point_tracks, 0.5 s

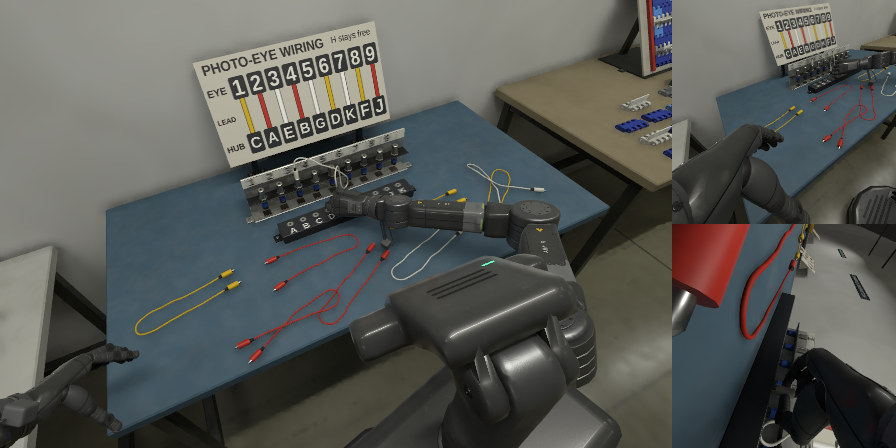R 7 -74 1062, -26 -36 90, -96 13 -23, 1, tips 15 35 106, 19 57 108, 7 45 63, -10 42 56, -22 42 51. L -369 284 613, 52 51 69, 16 73 -67, 96, tips 15 12 123, 21 -106 124, 4 -106 125, -13 -107 122, -28 -104 102. Base. Camera 785, -6 -67 -74
0: (349.2, 211.6, 0.954)
1: (340.6, 198.0, 1.064)
2: (333.9, 198.8, 1.059)
3: (0.015, 0.035, 0.106)
4: (0.019, 0.057, 0.108)
5: (0.007, 0.045, 0.063)
6: (-0.010, 0.042, 0.056)
7: (-0.022, 0.042, 0.051)
10: (47.4, 371.6, 0.530)
11: (113.4, 424.3, 0.574)
12: (129.4, 354.5, 0.651)
13: (0.015, 0.012, 0.123)
14: (0.021, -0.106, 0.124)
15: (0.004, -0.106, 0.125)
16: (-0.013, -0.107, 0.122)
17: (-0.028, -0.104, 0.102)
base: (0.000, 0.000, 0.000)

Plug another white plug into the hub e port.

0: (349.2, 214.6, 0.962)
1: (340.9, 200.8, 1.072)
2: (334.5, 201.6, 1.068)
3: (0.020, 0.052, 0.095)
4: (0.022, 0.039, 0.096)
7: (-0.021, 0.041, 0.051)
10: (47.4, 371.5, 0.531)
11: (113.3, 424.2, 0.574)
12: (129.4, 354.4, 0.652)
